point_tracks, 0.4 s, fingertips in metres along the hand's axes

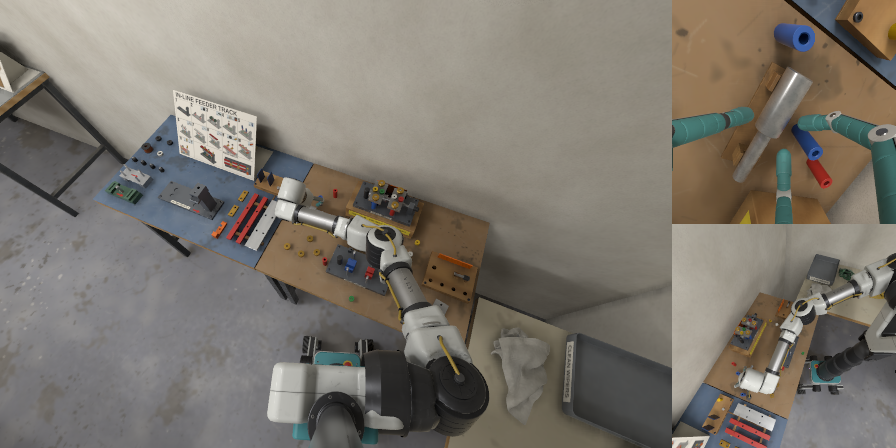R -103 -78 1279, 15 11 98, 36 -93 6, 44, tips 0 -40 200, 20 11 200, -20 11 200. Base. Camera 1170, 0 -45 -89
0: (303.9, 199.4, 1.161)
1: (308.1, 211.8, 1.277)
2: (313.6, 197.8, 1.281)
3 thumb: (0.000, -0.040, 0.200)
4 index: (0.020, 0.011, 0.200)
5 middle: (-0.020, 0.011, 0.200)
base: (0.000, 0.000, 0.000)

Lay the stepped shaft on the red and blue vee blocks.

0: (305.0, 200.2, 1.181)
1: (309.1, 212.4, 1.297)
2: (314.5, 198.6, 1.300)
3 thumb: (0.000, -0.041, 0.200)
4 index: (0.019, 0.011, 0.200)
